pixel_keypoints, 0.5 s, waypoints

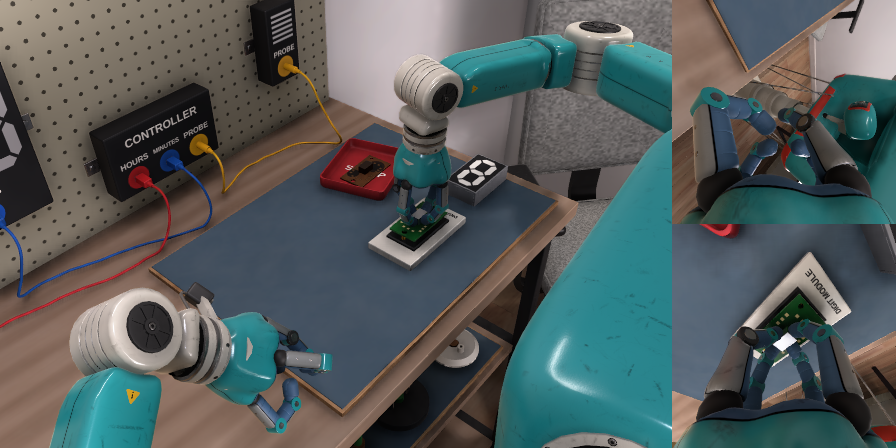R 125 -15 1012, 2 77 64, 75 42 -52, 9, tips 0 -11 123, 16 0 123, 0 12 123, -15 0 123. L -27 150 693, 68 27 68, 7 -95 31, 6, tips 0 0 123, 20 0 91, 0 -19 91, -20 0 91. Base. Camera 696, -3 -77 -64

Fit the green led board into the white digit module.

R586392507575487504586494508t500516490i475498485m500479486r525498484 L381690500i500500500m500500500r500500500 B500500500
